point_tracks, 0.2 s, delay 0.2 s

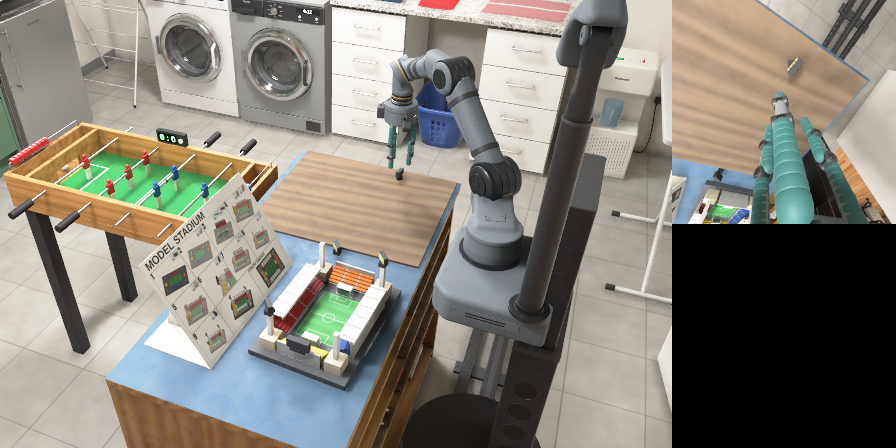R 195 -203 2032, -1 81 58, 66 -43 62, 54. Base. Camera 1173, 1 -80 -60
0: (399.1, 124.5, 1.962)
1: (389.5, 163.2, 2.009)
2: (403.5, 154.5, 2.055)
base: (0.000, 0.000, 0.000)

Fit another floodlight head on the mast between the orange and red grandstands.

0: (403.8, 127.7, 2.030)
1: (391.3, 163.0, 2.087)
2: (410.7, 158.0, 2.114)
